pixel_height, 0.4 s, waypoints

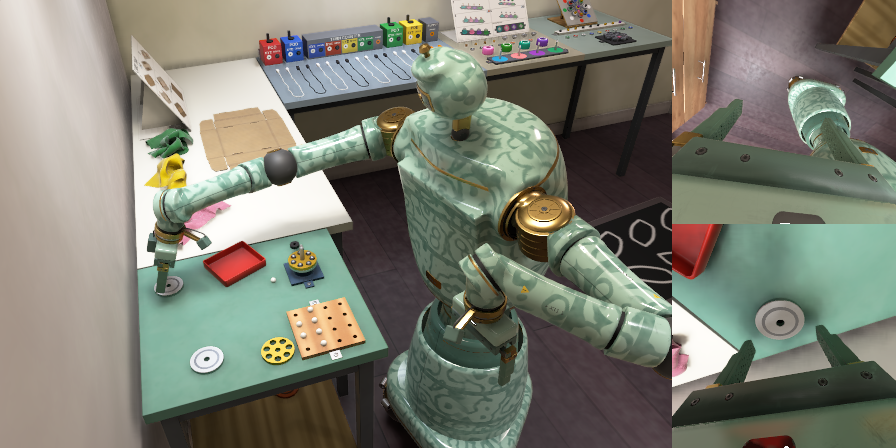R -459 880 1014, -31 95 -4, 12 0 -99, 86. L 232 788 662, 7 100 4, -50 0 87, 110. Base. Camera 924, -2 59 81, 100 4 0

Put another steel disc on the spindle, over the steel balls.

R166282018500500500500 L480354136500500502500 B500500500
